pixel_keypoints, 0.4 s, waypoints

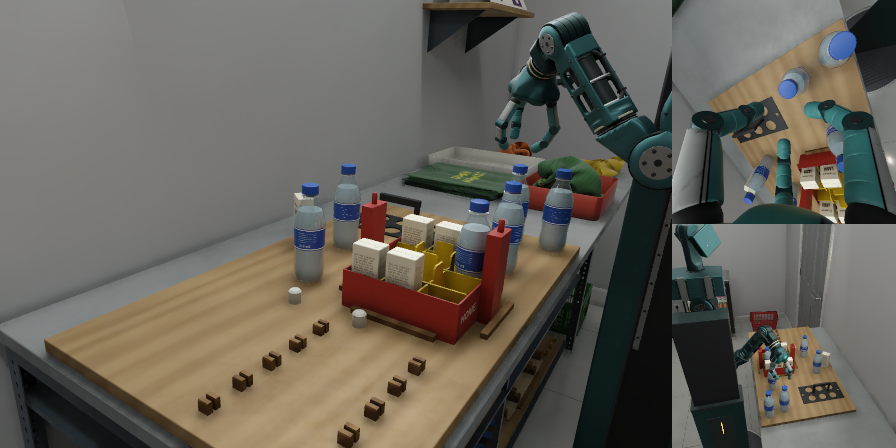R 381 -175 1086, -7 81 58, -7 57 -82, 55, tips 0 -35 153, 31 18 152, -31 18 152. Base. Camera 434, 3 -95 -32

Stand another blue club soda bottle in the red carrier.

R699311526683378524688401532t500499500i500500500m500500500 B500500500
